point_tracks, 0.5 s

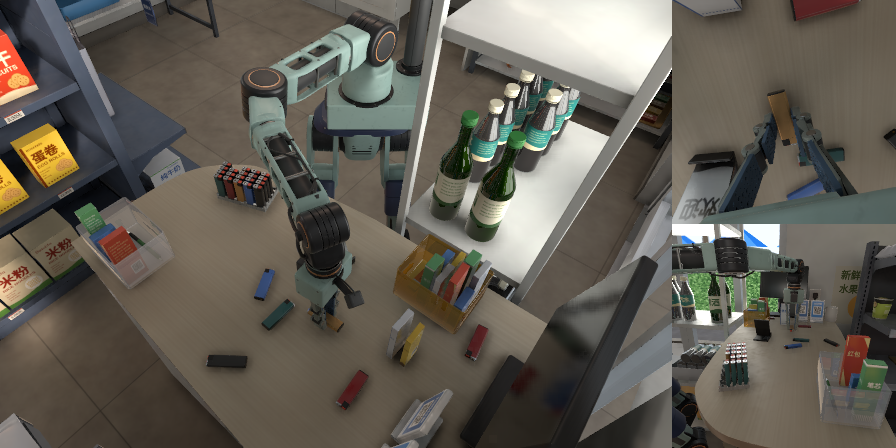R -22 184 909, -1 64 77, -57 63 -53, 22. Base. Camera 866, 0 -63 -77
0: (323.3, 281.9, 0.816)
1: (330.2, 305.9, 0.920)
2: (318.1, 321.2, 0.898)
base: (0.000, 0.000, 0.000)

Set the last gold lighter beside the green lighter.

0: (315.1, 278.1, 0.842)
1: (324.6, 306.0, 0.940)
2: (309.8, 311.9, 0.931)
